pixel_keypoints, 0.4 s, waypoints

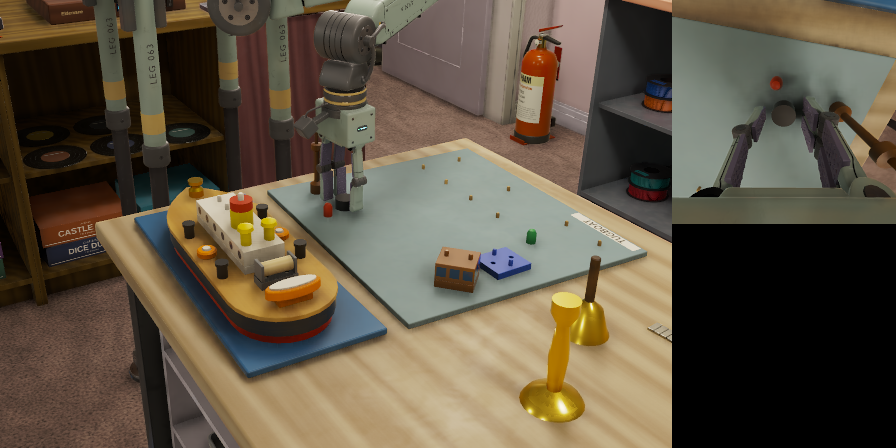R 14 -48 1305, 0 89 46, -59 -37 72, 47. Base. Camera 587, 0 -89 -46

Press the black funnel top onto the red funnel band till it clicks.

R509344500516459508500447492 B500500500
